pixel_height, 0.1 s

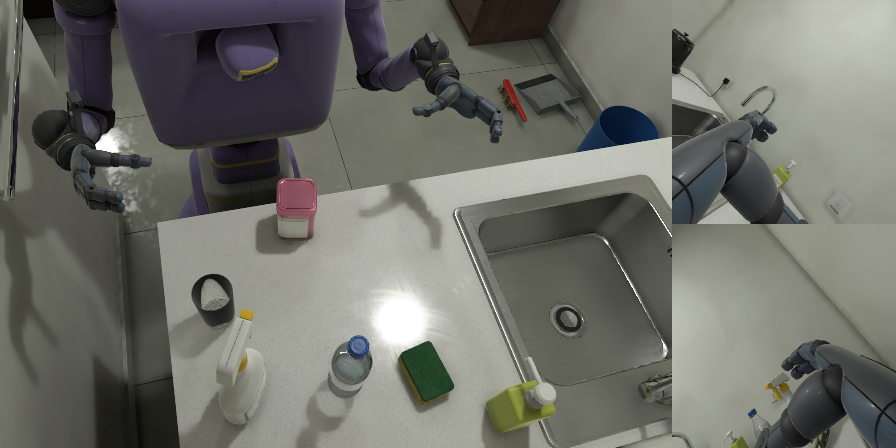R -261 691 463, 98 3 -19, -18 -29 -94, 83, tips 17 -11 104, 26 92 107, 7 92 107. L 266 689 607, -38 3 -93, -92 8 38, 83, tips 17 31 91, 26 -112 93, 7 -112 93. Camera 958, 7 86 50, 100 -8 0

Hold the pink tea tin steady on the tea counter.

R135181260502500503500 L448128265502505497500t500489508i500512509m500512509
